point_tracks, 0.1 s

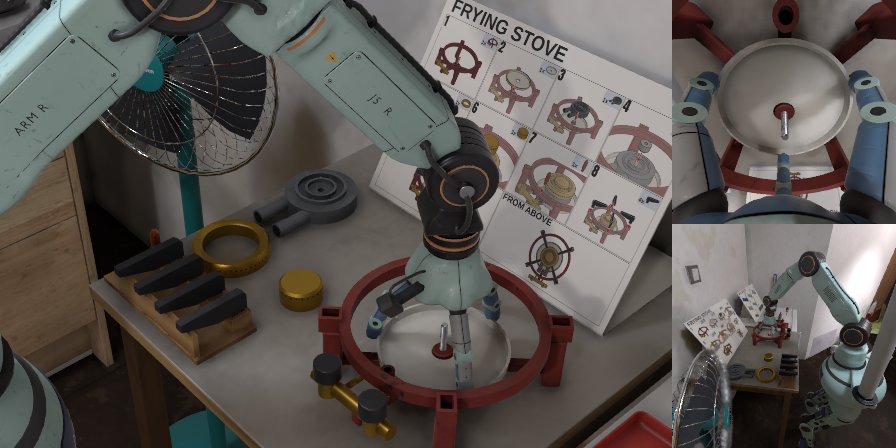R 123 138 1226, 1 79 62, -20 -60 77, 142, tips 0 -81 146, 72 40 146, -71 40 146. Base. Camera 909, -1 -79 -61
0: (448.4, 263.3, 1.152)
1: (462.9, 394.6, 1.163)
2: (424.1, 296.6, 1.288)
3: (0.000, -0.081, 0.146)
4: (0.072, 0.040, 0.146)
5: (-0.071, 0.040, 0.146)
base: (0.000, 0.000, 0.000)

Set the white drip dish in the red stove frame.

0: (448.1, 267.6, 1.155)
1: (461.2, 395.1, 1.171)
2: (425.0, 303.1, 1.288)
3: (0.000, -0.071, 0.149)
4: (0.056, 0.031, 0.151)
5: (-0.056, 0.032, 0.151)
